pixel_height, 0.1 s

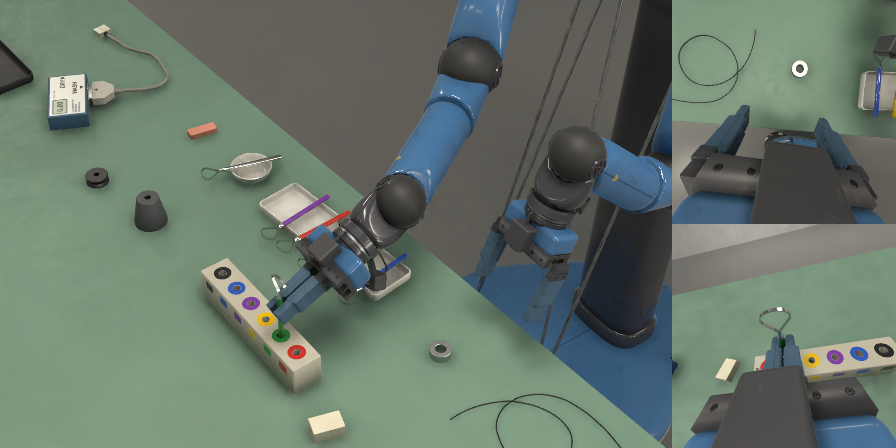R -78 1123 1025, -74 39 -55, -60 0 80, 7. L 240 1131 1069, -33 92 -22, -56 0 83, 94. Camera 1227, 0 68 73, 100 0 0

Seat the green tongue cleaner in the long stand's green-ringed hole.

R280311099500500500494
